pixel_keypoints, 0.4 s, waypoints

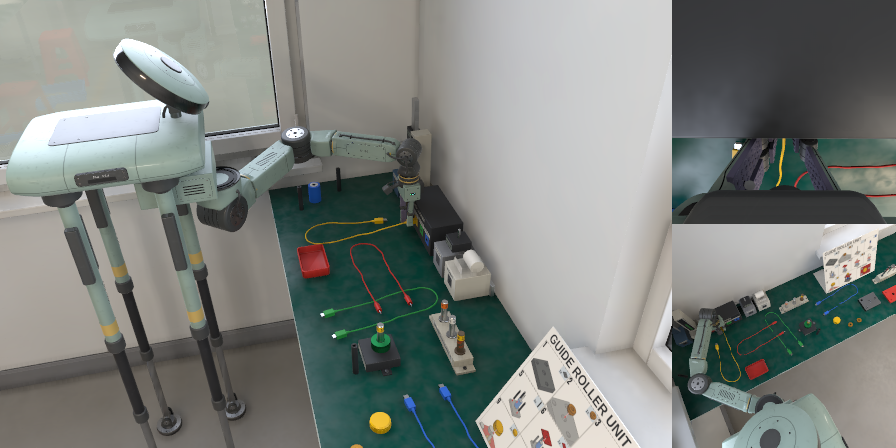R 239 -17 2001, 6 83 56, 19 54 -82, 17. Base. Camera 1175, -6 -83 -56

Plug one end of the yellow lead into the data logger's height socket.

R571444500568484503574497496 B500500500
